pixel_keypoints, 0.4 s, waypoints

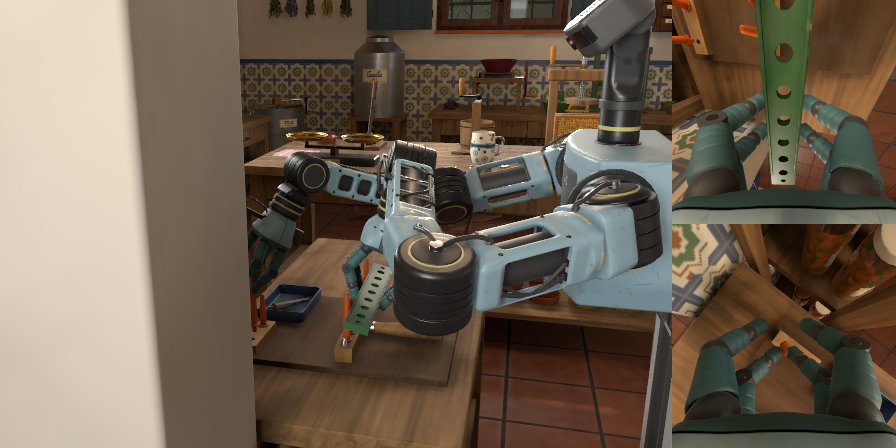R -160 100 1221, -49 87 3, -39 -25 88, 32, tips 19 -24 131, 19 24 131, -19 10 132, -19 -10 133. L 58 113 1101, -25 91 32, 94 30 -13, 31, tips 19 23 130, 19 -24 131, -19 -24 131, -19 23 130. Base. Camera 579, -1 -96 -27

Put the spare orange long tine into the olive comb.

R481468530465562520448553508i500500500m500486494r500515493 L555500501545606501525596499t500469485i500549465m500548465r500453469
